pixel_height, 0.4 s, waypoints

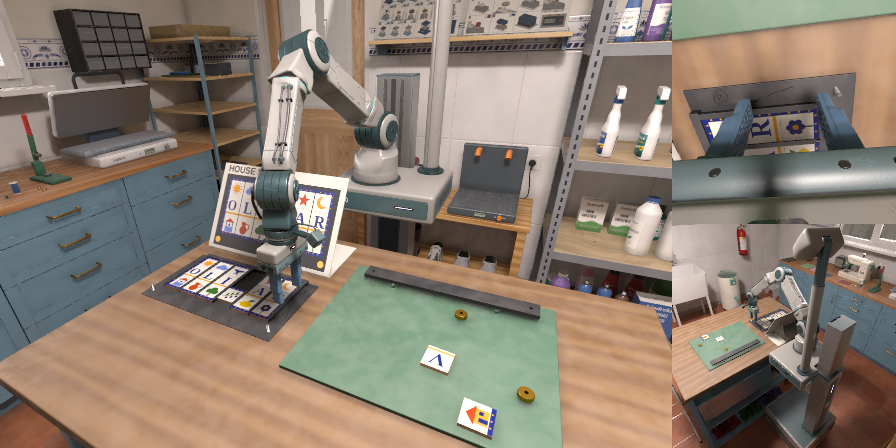R -118 456 642, 0 100 0, -47 0 -88, 57. Base. Camera 531, -1 43 90, 100 3 0

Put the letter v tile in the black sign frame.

R353308075500502500500 B500500500
